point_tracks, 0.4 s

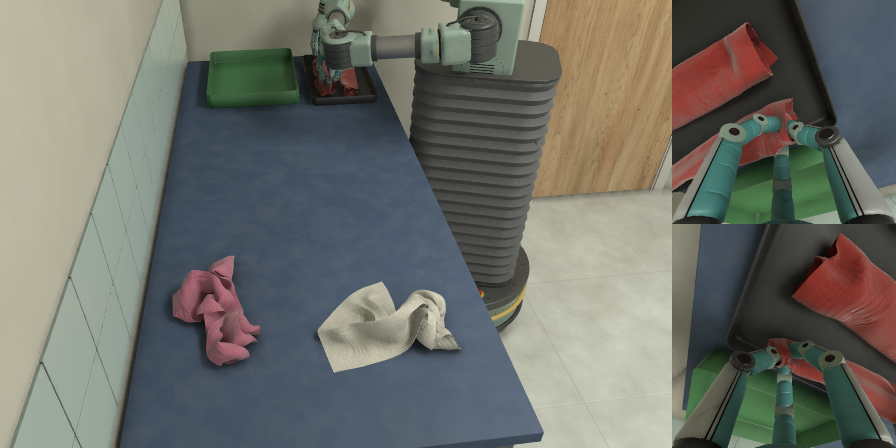R -57 -621 2163, -15 80 59, 15 60 -78, 1, tips 0 -4 147, 8 8 146, -8 5 148. L -26 -475 1971, -15 80 58, 15 60 -78, 2, tips 0 5 146, 11 -6 145, -5 -6 148. Base. Camera 874, 0 -80 -61
0: (324.1, 20.1, 2.093)
1: (319.1, 51.8, 2.171)
2: (319.8, 53.9, 2.155)
3: (0.000, -0.004, 0.147)
4: (0.008, 0.008, 0.146)
5: (-0.008, 0.005, 0.148)
10: (332.7, 45.0, 1.901)
11: (327.7, 81.5, 1.963)
12: (326.9, 78.8, 1.980)
13: (0.000, 0.005, 0.146)
14: (0.011, -0.006, 0.145)
15: (-0.005, -0.006, 0.148)
base: (0.000, 0.000, 0.000)

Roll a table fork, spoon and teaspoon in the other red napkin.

0: (324.6, 20.4, 2.095)
1: (319.2, 49.5, 2.193)
2: (321.7, 56.9, 2.137)
3: (0.000, 0.030, 0.118)
4: (-0.031, -0.018, 0.106)
5: (0.033, -0.018, 0.104)
10: (333.3, 45.6, 1.903)
11: (329.6, 85.0, 1.946)
12: (326.8, 76.4, 2.000)
13: (0.000, -0.026, 0.120)
14: (-0.027, 0.016, 0.109)
15: (0.035, 0.020, 0.102)
